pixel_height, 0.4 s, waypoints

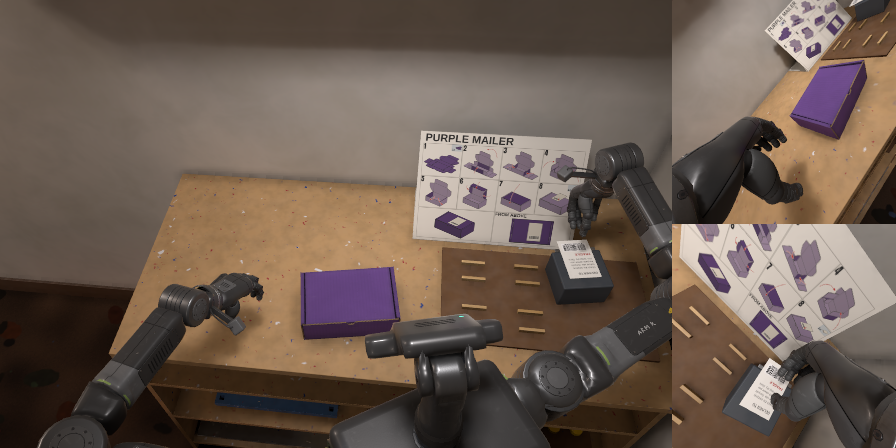R 525 1061 832, 1 89 -45, -3 45 89, 27, tips 15 26 124, 21 67 125, 4 68 125, -13 68 122, -28 70 109. L -249 1067 634, 5 100 8, -50 9 -86, 66, tips 15 -7 125, 21 -87 125, 4 -87 126, -12 -88 122, -27 -89 109. Base. Camera 1241, -4 77 63, 100 5 0

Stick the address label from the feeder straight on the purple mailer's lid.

R574231122491500499501t500499500i500500500m500500500l500500500 L245309174500500500501t500500500i500500500m500500500r500500500l500501500 B500500500
